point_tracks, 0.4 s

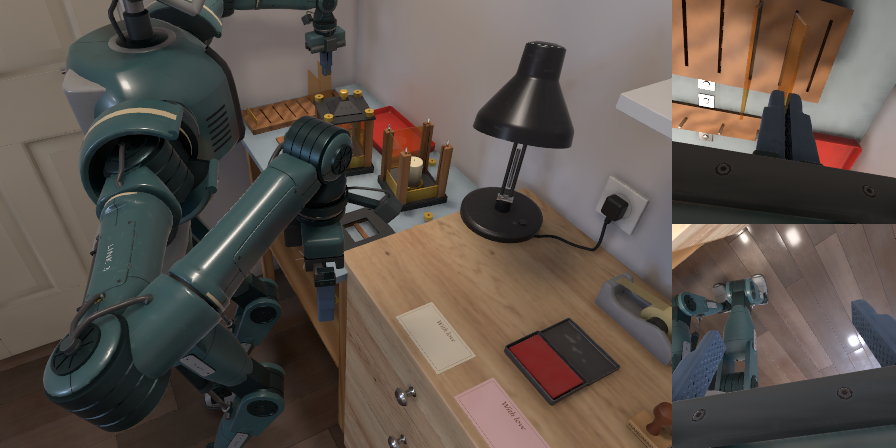R -20 74 700, 0 75 66, 13 66 -74, 110. L -29 -465 1553, 2 74 68, 89 -32 32, 2. Base. Camera 1597, 0 -75 -67
0: (318.3, 209.8, 0.621)
1: (315.3, 244.4, 0.749)
2: (325.4, 314.6, 0.652)
10: (324.1, 30.5, 1.472)
11: (328.8, 68.9, 1.557)
12: (322.2, 70.5, 1.550)
base: (0.000, 0.000, 0.000)

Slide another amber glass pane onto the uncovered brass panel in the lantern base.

0: (318.4, 209.9, 0.621)
1: (315.4, 244.5, 0.749)
2: (325.4, 314.6, 0.652)
10: (332.1, 17.1, 1.398)
11: (336.1, 58.5, 1.481)
12: (329.5, 59.5, 1.477)
